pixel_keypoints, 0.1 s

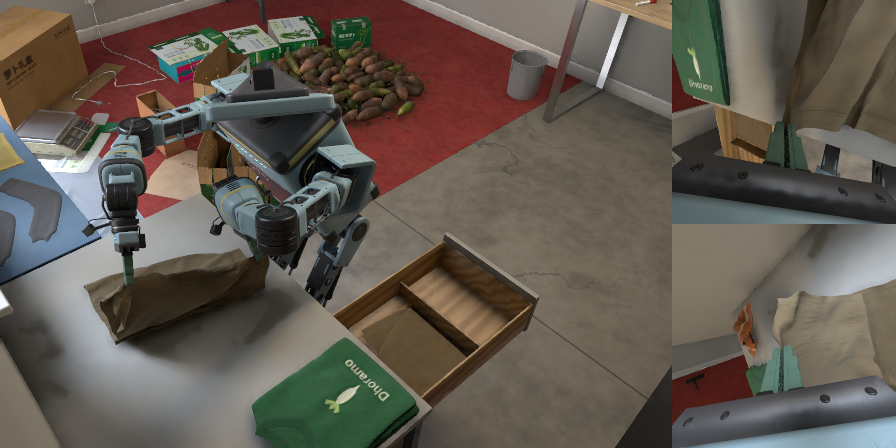R -514 140 1496, 8 100 3, -43 0 90, 2. L -219 90 1697, 33 87 37, -46 -20 86, 3. Base. Camera 1558, 2 -74 -68

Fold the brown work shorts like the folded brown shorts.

R293516495297588496296588492 L409496495424551493425553497 B500500500
